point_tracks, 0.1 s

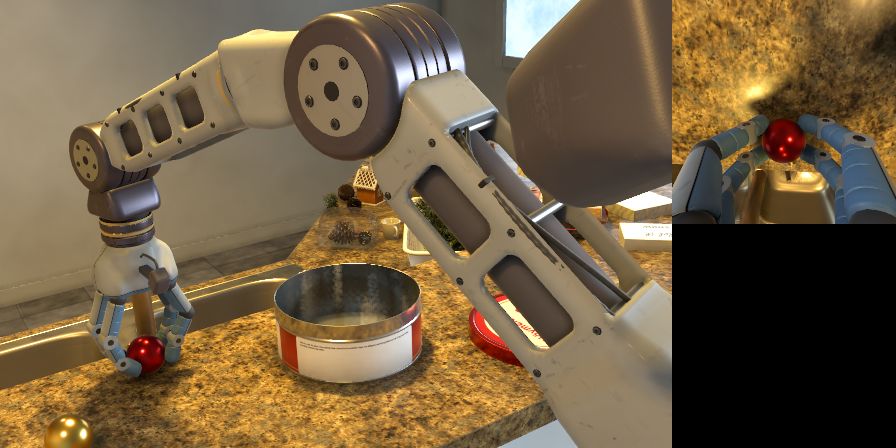R -231 156 923, 5 94 34, -80 24 -55, 30, tips 19 -23 146, 18 23 146, -18 23 146, -18 -23 146. Camera 477, -5 -94 -34
0: (131.6, 260.6, 0.882)
1: (164.1, 344.6, 0.937)
2: (125.8, 358.3, 0.909)
3: (0.019, -0.023, 0.146)
4: (0.018, 0.023, 0.146)
5: (-0.018, 0.023, 0.146)
6: (-0.018, -0.023, 0.146)

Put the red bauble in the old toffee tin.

0: (133.3, 247.6, 0.876)
1: (160.2, 334.8, 0.927)
2: (133.3, 344.2, 0.908)
3: (0.018, -0.015, 0.144)
4: (0.018, 0.011, 0.142)
5: (-0.018, 0.011, 0.142)
6: (-0.018, -0.011, 0.142)
